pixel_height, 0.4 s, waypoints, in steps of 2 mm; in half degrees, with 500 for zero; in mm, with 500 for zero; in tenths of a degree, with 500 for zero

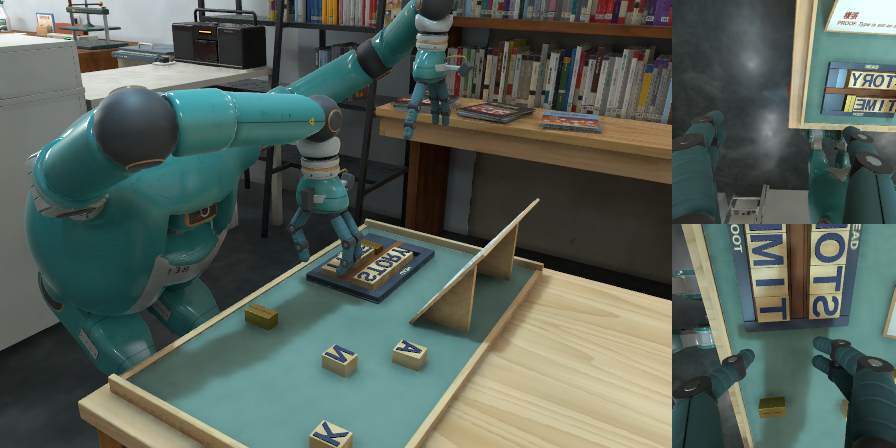R -13 430 869, 5 100 -3, 83 -6 -55, 64, tips 0 -42 145, 12 40 146, -12 39 147. L 185 269 1158, 0 100 0, -55 0 -83, 126, tips 0 75 145, 12 -74 147, -12 -74 147. Base. Camera 1242, 1 39 92, 100 -1 0

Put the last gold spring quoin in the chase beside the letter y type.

R274283404503500505501t500500500i500500500m500500500 L425124487 B500500500
